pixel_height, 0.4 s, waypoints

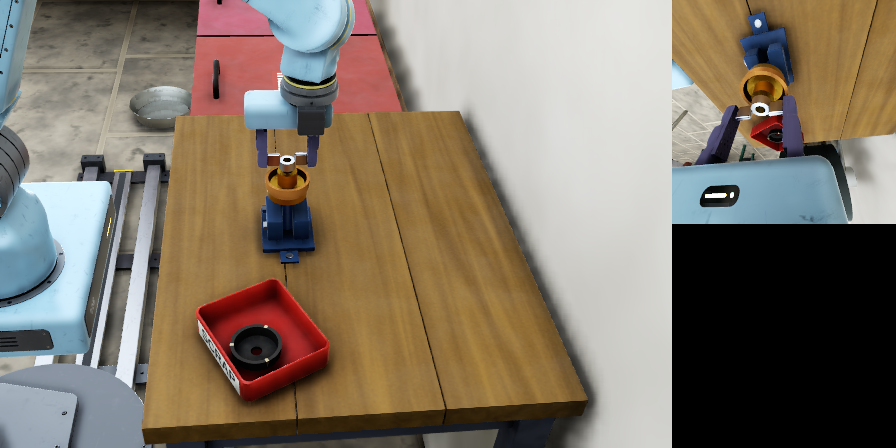R -14 541 786, -1 100 1, 99 1 10, 51. Camera 666, 3 64 77, 100 -4 0

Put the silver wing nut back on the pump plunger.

R304161124499552500490
